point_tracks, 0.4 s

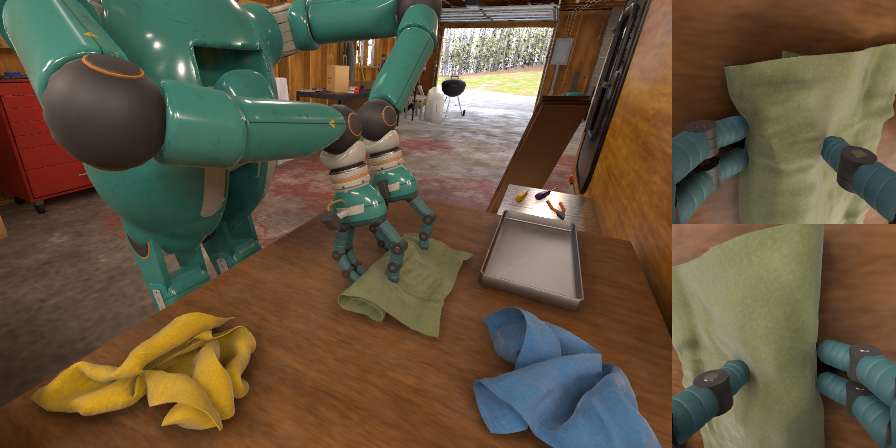R 64 80 585, 27 94 22, -81 10 58, 43, tips 0 -31 146, 12 29 147, -12 29 147. L 136 36 687, 28 94 21, 80 -10 -59, 45, tips 0 32 145, 12 -30 146, -12 -30 146. Base. Camera 1138, 3 -91 -41
0: (355.6, 202.2, 0.559)
1: (391.9, 272.2, 0.567)
2: (358.0, 272.8, 0.603)
3: (0.000, -0.031, 0.146)
4: (0.012, 0.029, 0.147)
5: (-0.012, 0.029, 0.147)
10: (390.8, 181.6, 0.661)
11: (422.4, 240.9, 0.668)
12: (390.9, 243.3, 0.706)
13: (0.000, 0.032, 0.145)
14: (0.012, -0.030, 0.146)
15: (-0.012, -0.030, 0.146)
base: (0.000, 0.000, 0.000)

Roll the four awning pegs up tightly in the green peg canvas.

0: (373.9, 205.5, 0.543)
1: (399.9, 280.2, 0.564)
2: (359.4, 272.7, 0.602)
3: (0.000, -0.036, 0.146)
4: (0.012, 0.034, 0.147)
5: (-0.012, 0.034, 0.147)
10: (406.8, 184.2, 0.646)
11: (428.9, 247.9, 0.666)
12: (392.1, 243.5, 0.705)
13: (0.000, 0.035, 0.145)
14: (0.012, -0.036, 0.146)
15: (-0.012, -0.035, 0.146)
